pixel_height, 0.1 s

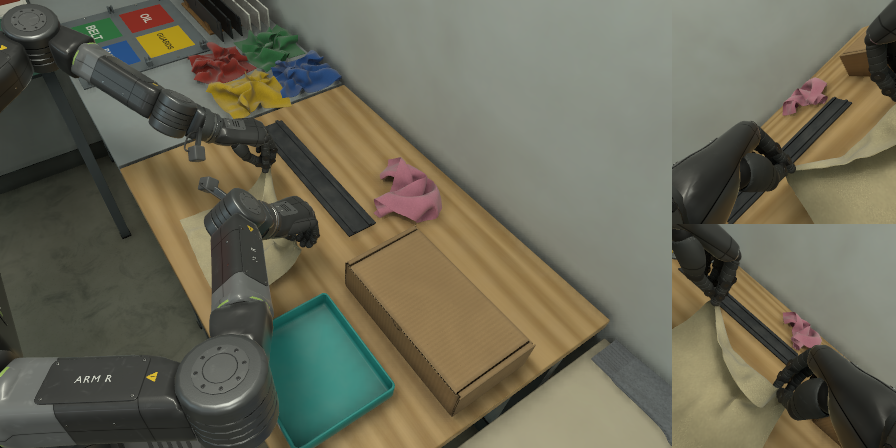R -85 761 628, 3 99 15, 70 -12 70, 0, tips 14 48 121, 24 55 125, 4 55 125, -13 51 122, -28 53 109. L -153 747 808, 24 97 8, -92 26 -30, 0, tips 12 -51 121, 21 -46 124, 5 -55 129, -13 -47 122, -27 -49 109. Base. Camera 841, 0 76 65, 100 0 0

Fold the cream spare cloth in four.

R293234080501500499500t504521489i496484493m501492496r500500500l500499500 L264165093501500498500t507477486i498516492m500515492l500500500 B500500500
